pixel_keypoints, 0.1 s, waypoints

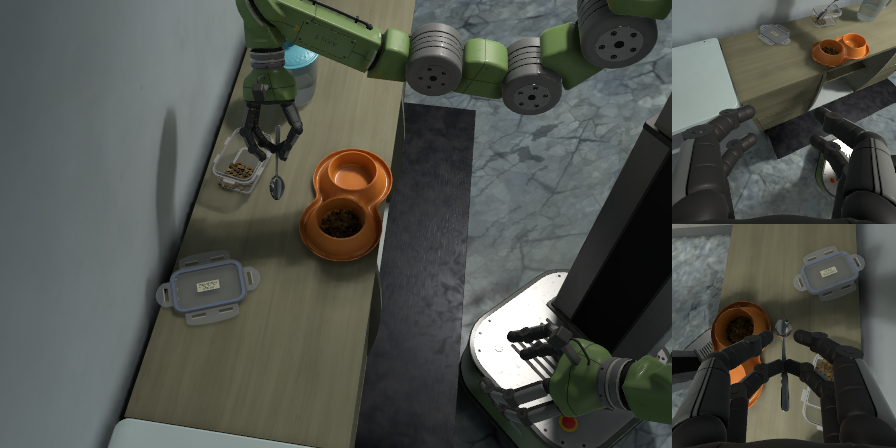R -111 -133 1282, 4 92 38, -99 -1 12, 22, tips 18 -19 146, 18 19 147, -18 6 143, -18 -7 142. L 234 196 957, -60 6 80, 56 -68 47, 64, tips 18 40 147, 18 -40 147, -18 -40 146, -18 40 146. Camera 1128, 0 -57 -82

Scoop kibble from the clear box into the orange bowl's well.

R425253511435349524417345525t500500501i500500500m500482489r500518489 L748730499686678501656753499t500499500i500500500m500499500r500501500
